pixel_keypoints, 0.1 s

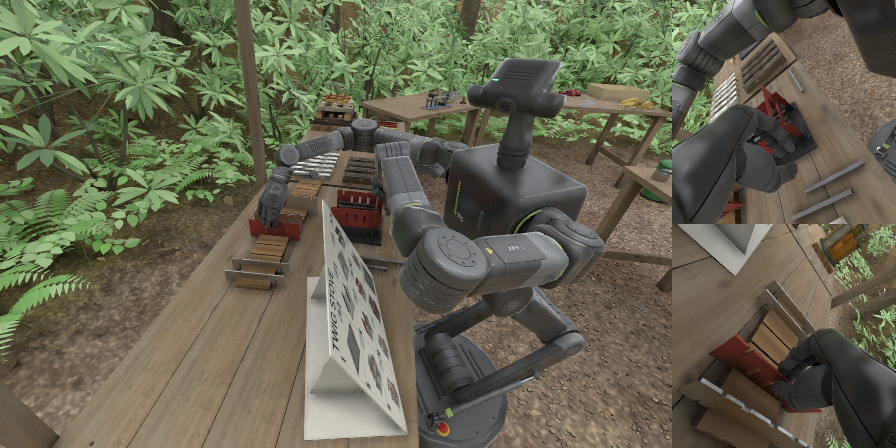R -204 -1 1011, -25 82 51, -9 50 -86, 0, tips 15 41 124, 20 53 125, 4 53 125, -13 53 122, -27 51 109. L 147 -42 858, -3 80 59, -17 58 -80, 13, tips 15 -33 124, 23 -60 125, 6 -61 126, -10 -40 66, -22 -39 59. Base. Camera 644, 4 -83 -56

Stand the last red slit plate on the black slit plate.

R443447495438492500436498491t505534481i500483492m501489494r501494497l500500500 L557418500t500500500i500500500m500500500r500500500l500500500
